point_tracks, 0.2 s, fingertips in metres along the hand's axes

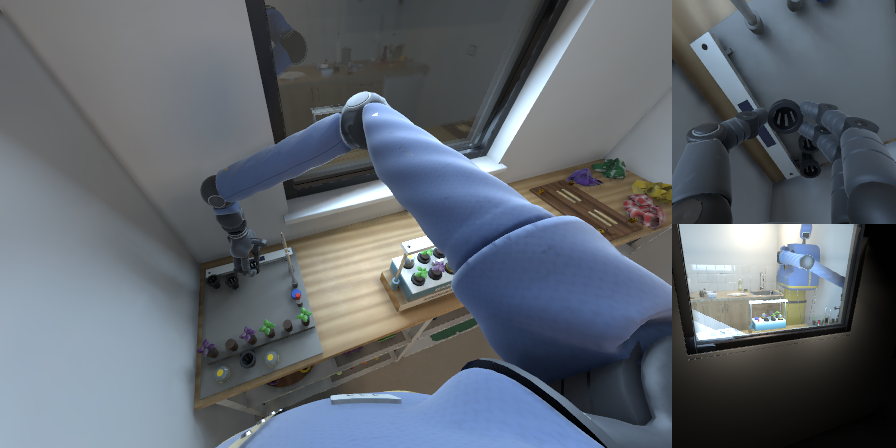R -320 152 903, -1 67 74, -20 73 -66, 39, tips 0 -32 177, 15 30 178, -15 31 179. Base. Camera 885, 0 -67 -74
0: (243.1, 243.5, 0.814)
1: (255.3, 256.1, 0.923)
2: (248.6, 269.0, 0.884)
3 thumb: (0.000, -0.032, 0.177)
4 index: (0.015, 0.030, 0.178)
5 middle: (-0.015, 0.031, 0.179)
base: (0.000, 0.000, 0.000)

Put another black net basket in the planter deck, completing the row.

0: (244.9, 233.7, 0.778)
1: (256.6, 249.7, 0.881)
2: (251.5, 259.5, 0.852)
3 thumb: (0.000, -0.026, 0.176)
4 index: (0.015, 0.025, 0.176)
5 middle: (-0.015, 0.024, 0.177)
